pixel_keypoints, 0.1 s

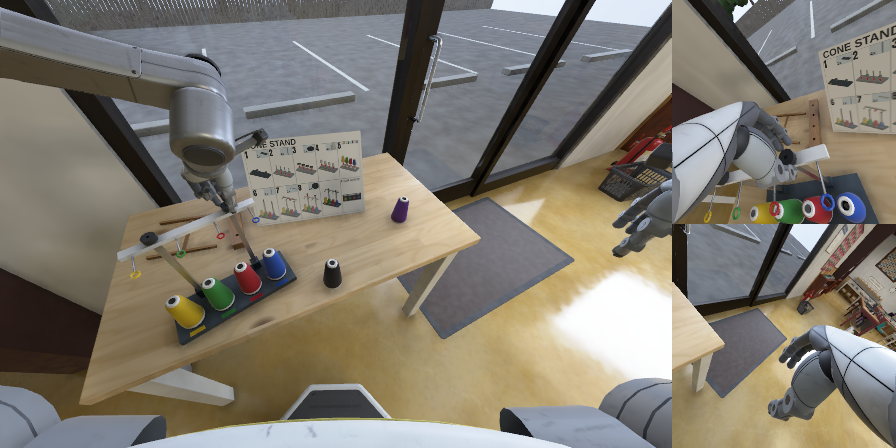R 493 20 382, 0 67 74, 76 -49 44, 60, tips 12 12 134, 26 89 136, 7 89 135, -11 43 71. L -251 -49 511, 1 66 75, 78 46 -42, 31, tips 15 -27 135, 26 -74 136, 7 -74 136, -11 -44 69. Base. Camera 639, 0 -67 -74

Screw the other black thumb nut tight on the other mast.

R865430499781536496790498502t500501500i500500500m500500500r500500500 L367397500398469515381465485t500499500i500501500m500500500r500500501 B500500500
